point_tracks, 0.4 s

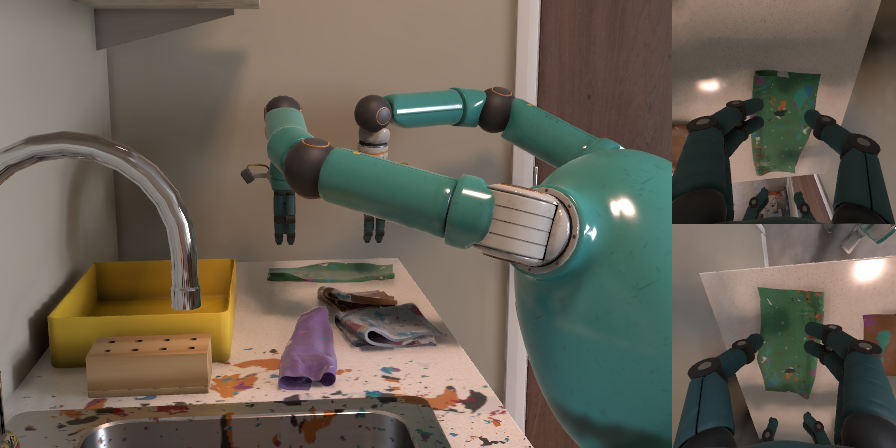R 71 12 1662, 0 96 29, 7 29 -95, 45, tips 0 -32 146, 12 31 146, -12 30 146. L -102 15 1646, -1 95 31, -7 -31 95, 45, tips 0 32 145, 12 -30 146, -12 -31 147. Base. Camera 412, -1 -98 -18
0: (371.2, 170.7, 1.627)
1: (368.6, 224.3, 1.693)
2: (372.2, 234.0, 1.631)
3: (0.000, -0.032, 0.146)
4: (0.012, 0.031, 0.146)
5: (-0.012, 0.030, 0.146)
10: (283.0, 172.0, 1.609)
11: (283.6, 225.7, 1.677)
12: (283.9, 236.0, 1.615)
13: (0.000, 0.032, 0.145)
14: (0.012, -0.030, 0.146)
15: (-0.012, -0.031, 0.147)
base: (0.000, 0.000, 0.000)

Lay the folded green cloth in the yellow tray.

0: (378.8, 161.5, 1.633)
1: (376.4, 216.3, 1.696)
2: (380.4, 224.7, 1.633)
5: (-0.012, 0.031, 0.146)
10: (288.3, 172.1, 1.614)
11: (285.2, 226.5, 1.677)
12: (291.4, 235.8, 1.618)
13: (0.000, 0.031, 0.145)
15: (-0.012, -0.030, 0.147)
